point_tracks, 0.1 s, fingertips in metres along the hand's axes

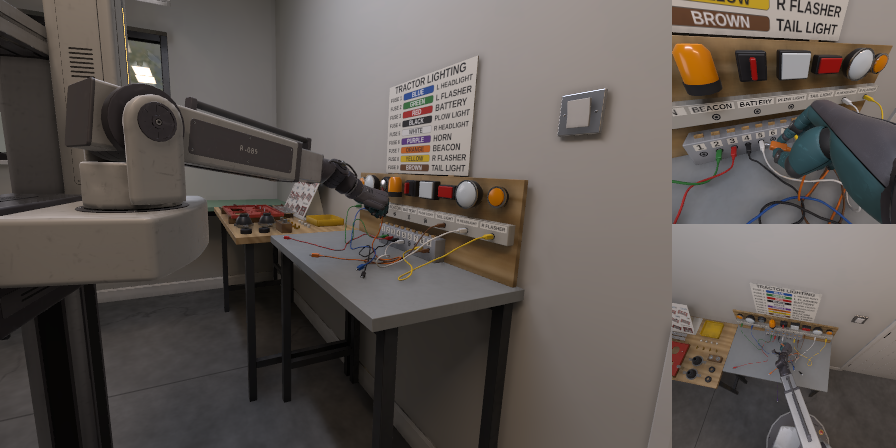R 145 -30 1113, 21 69 69, 97 -7 -23, 0, tips 16 41 121, 19 62 122, 7 33 70, -8 28 64, -17 31 56. Base. Camera 1074, 2 -99 -17
0: (373.8, 186.4, 1.030)
1: (375.6, 214.3, 1.115)
2: (381.6, 213.8, 1.110)
3 thumb: (0.016, 0.041, 0.121)
4 index: (0.019, 0.062, 0.122)
5 middle: (0.007, 0.033, 0.070)
6 ring: (-0.008, 0.028, 0.064)
7 little: (-0.017, 0.031, 0.056)
base: (0.000, 0.000, 0.000)

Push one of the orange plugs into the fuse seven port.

0: (374.0, 190.0, 1.033)
1: (379.0, 217.2, 1.117)
2: (385.0, 217.0, 1.109)
3 thumb: (0.019, 0.063, 0.109)
4 index: (0.020, 0.037, 0.113)
5 middle: (0.007, 0.032, 0.070)
6 ring: (-0.008, 0.029, 0.063)
7 little: (-0.016, 0.031, 0.057)
